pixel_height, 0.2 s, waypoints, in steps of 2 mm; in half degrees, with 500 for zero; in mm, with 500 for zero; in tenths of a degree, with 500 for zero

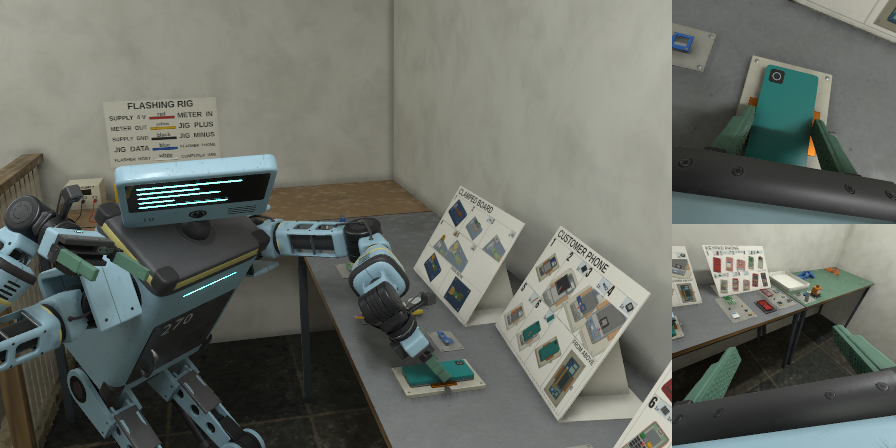R -363 369 971, 82 30 -48, -38 -35 -86, 110. L 202 706 1241, 60 79 13, 20 1 -98, 67. Base. Camera 1540, -1 29 96, 100 3 0

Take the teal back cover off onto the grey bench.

R116272586 L437360424500500500489 B500500500
